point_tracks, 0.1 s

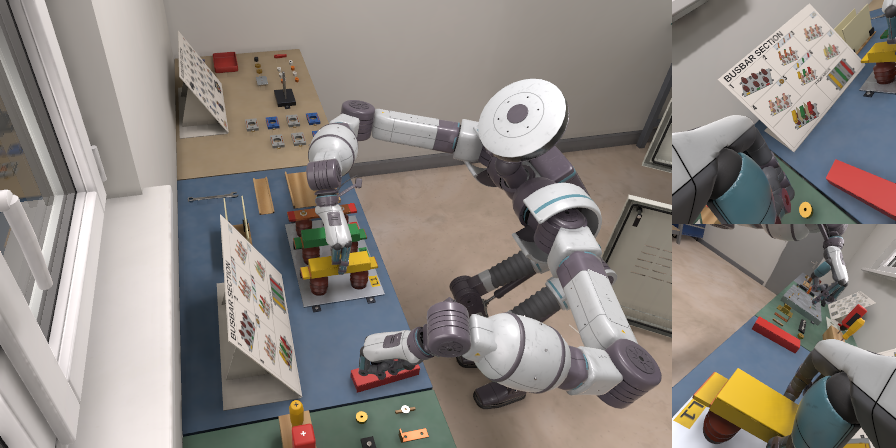R 9 108 1620, -1 80 61, 19 60 -78, 25, tips 21 26 153, 22 88 154, 9 55 79. L 103 336 1277, -2 75 66, 98 16 -15, 0, tips 30 -55 100, 26 -59 154, 8 -55 93. Base. Camera 1262, 2 -75 -66
0: (338.6, 227.6, 1.547)
1: (336.5, 256.1, 1.637)
2: (339.6, 266.4, 1.602)
3: (0.021, 0.026, 0.153)
4: (0.022, 0.088, 0.154)
5: (0.009, 0.055, 0.079)
10: (385.3, 340.8, 1.198)
11: (385.6, 374.8, 1.275)
12: (376.8, 373.1, 1.278)
13: (0.030, -0.055, 0.100)
14: (0.026, -0.059, 0.154)
15: (0.008, -0.055, 0.093)
base: (0.000, 0.000, 0.000)

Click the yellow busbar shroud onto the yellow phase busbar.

0: (337.7, 232.5, 1.559)
1: (336.5, 262.1, 1.643)
2: (338.5, 268.9, 1.620)
3: (0.025, 0.064, 0.141)
4: (0.028, 0.051, 0.141)
10: (384.3, 341.4, 1.198)
11: (384.8, 375.3, 1.275)
12: (375.9, 373.6, 1.278)
